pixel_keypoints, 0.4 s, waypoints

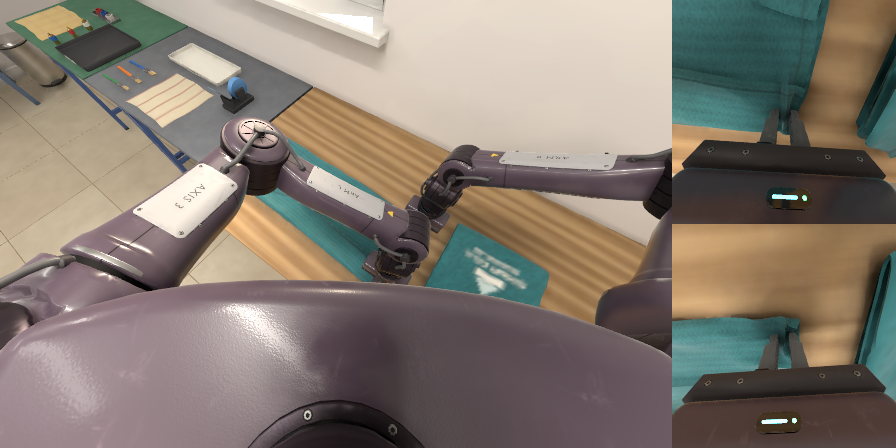R 252 13 713, 0 43 90, 80 54 -26, 15. L 124 161 641, 1 44 90, 80 54 -27, 15. Base. Camera 664, 0 -44 -90

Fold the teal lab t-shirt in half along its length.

R591478503574502501580508505 L550566505545586506538578502 B500500500
